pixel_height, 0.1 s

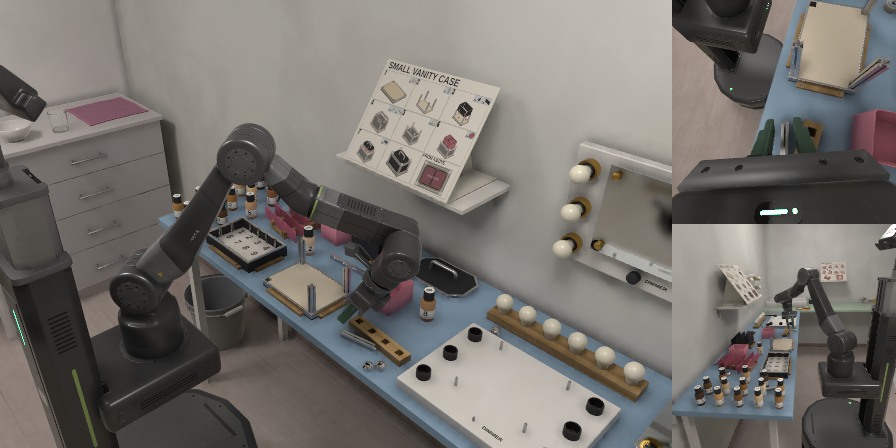R 27 836 1046, -47 84 26, 48 0 88, 27. Base. Camera 908, 0 50 87, 100 0 0

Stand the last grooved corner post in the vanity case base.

R346317058503512506500 B500500500
